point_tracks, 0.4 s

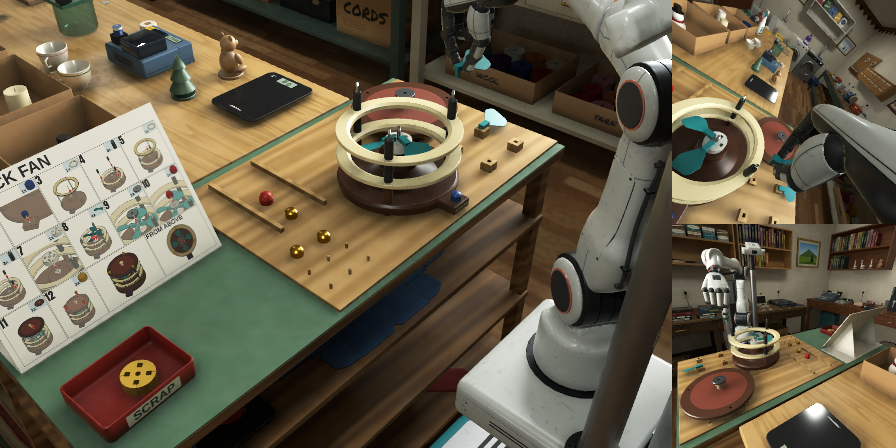R 251 -324 1402, 2 73 68, -60 -54 60, 0, tips 19 51 176, 23 82 177, 9 63 91, -14 60 80, -31 59 73. Base. Camera 883, -3 -78 -62
0: (467.9, 3.0, 1.320)
1: (464.9, 62.0, 1.396)
2: (457.8, 57.9, 1.408)
3: (0.019, 0.051, 0.176)
4: (0.023, 0.082, 0.177)
5: (0.009, 0.063, 0.091)
6: (-0.014, 0.060, 0.080)
7: (-0.031, 0.059, 0.073)
base: (0.000, 0.000, 0.000)

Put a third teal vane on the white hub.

0: (424.3, 23.9, 1.308)
1: (423.9, 82.2, 1.384)
2: (417.7, 77.7, 1.397)
3: (0.021, 0.057, 0.175)
4: (0.023, 0.077, 0.176)
7: (-0.030, 0.058, 0.074)
